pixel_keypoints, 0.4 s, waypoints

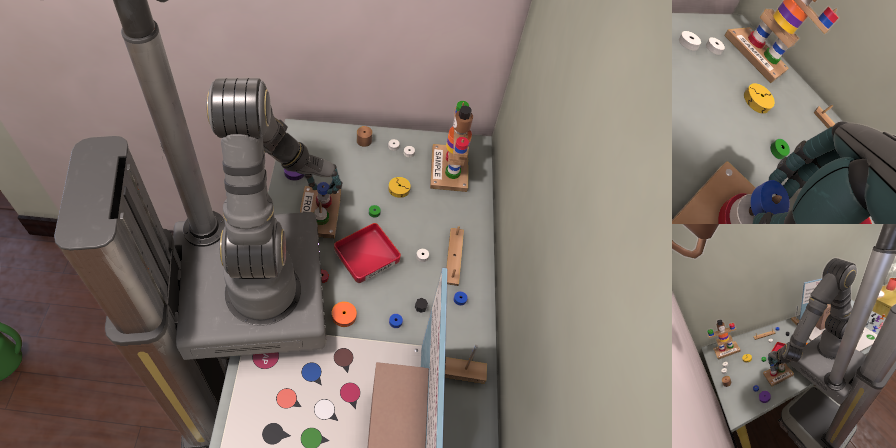R -28 -85 1423, 4 53 85, 99 8 -10, 22, tips 12 20 104, 17 56 105, 3 55 105. Base. Camera 1961, -1 -56 -83

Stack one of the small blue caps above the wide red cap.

R483403512479450511494452511t499500500i499500500m500499500 B500500500
